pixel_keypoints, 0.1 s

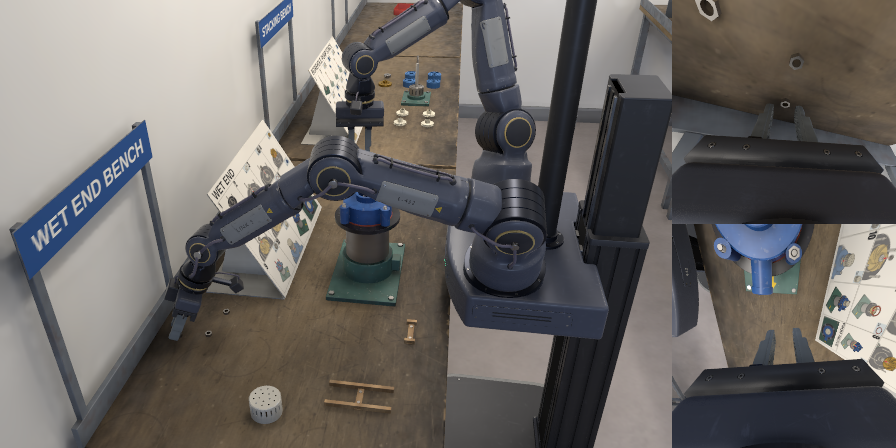R 58 -176 1509, 2 85 52, -100 0 4, 25. L -340 221 1323, -39 81 45, 10 52 -85, 30. Base. Camera 888, -3 -85 -52

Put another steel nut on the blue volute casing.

R523320500532391500514391500 L357592502339668502342645502 B500500500
